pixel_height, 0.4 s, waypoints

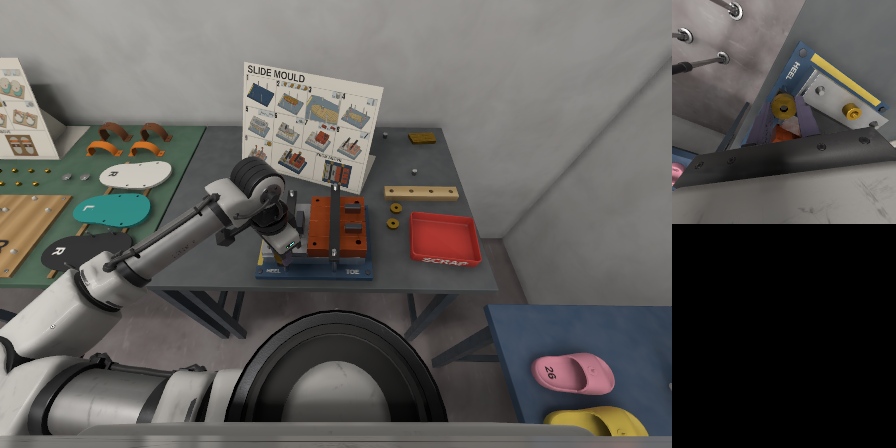R -122 527 295, 0 100 -1, -69 0 73, 31. Base. Head 0 54. Camera 608, 0 81 58, 100 0 0

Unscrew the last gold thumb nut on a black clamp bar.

R280253082502393501469 B500500500 E499500
